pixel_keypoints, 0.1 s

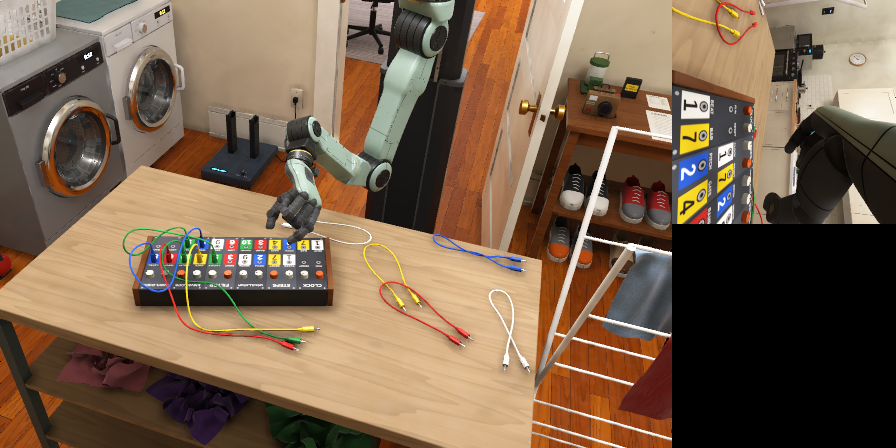R -125 17 1371, -58 81 -8, 62 38 -68, 42, tips 19 14 144, 19 99 145, 7 52 89, -13 48 80. Base. Camera 993, 6 -79 -60

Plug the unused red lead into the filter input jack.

R478447495443504497456518499t500500500m500500500r500500500
